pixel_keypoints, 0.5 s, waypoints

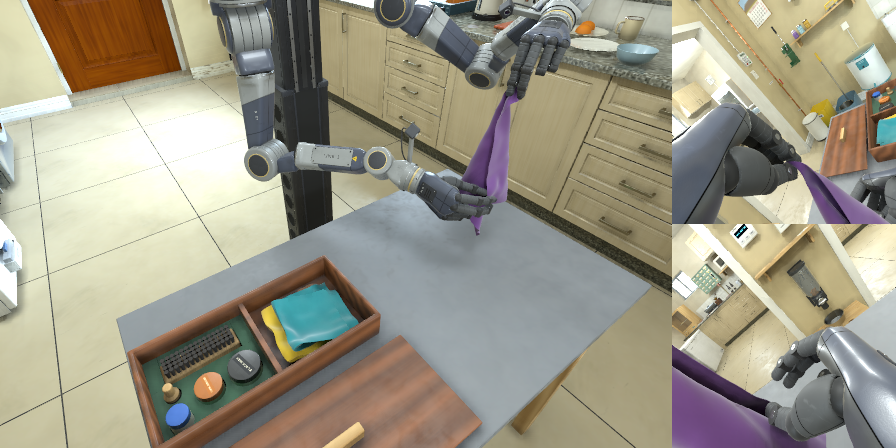R 314 -57 792, 98 9 17, 7 64 -76, 22, tips 15 28 124, 24 65 125, 6 66 125, -10 40 66, -21 39 59. L 333 -246 688, -27 94 22, 48 -6 87, 0, tips 15 -44 125, 24 -52 126, 6 -48 126, -10 -43 56, -22 -42 51. Base. Camera 654, -3 -76 -65

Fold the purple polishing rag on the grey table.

R600454501646449512655470506t500500500i500500500m500500500r500500500l501500499 L704197500t502485494i498508497m500507496r500500500l500500500 B500500500
